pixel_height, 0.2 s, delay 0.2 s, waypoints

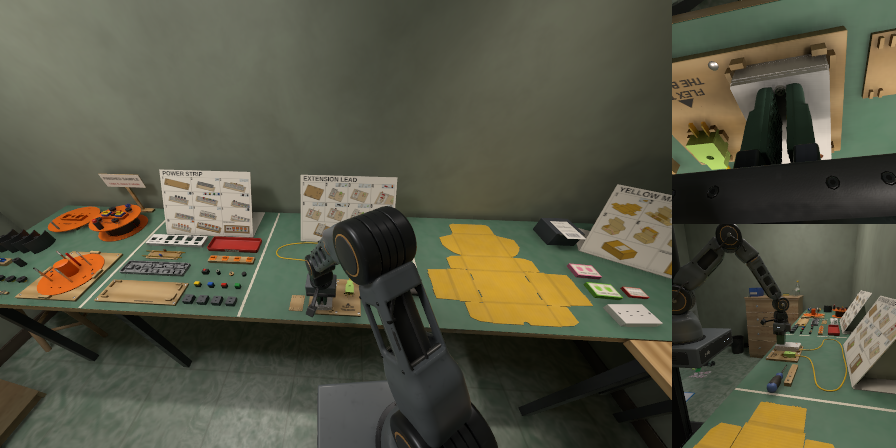R -47 698 416, 0 100 0, -100 0 6, 8. Base. Camera 745, 0 66 76, 100 0 0

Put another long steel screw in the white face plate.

R321297050500500500504 B500500500
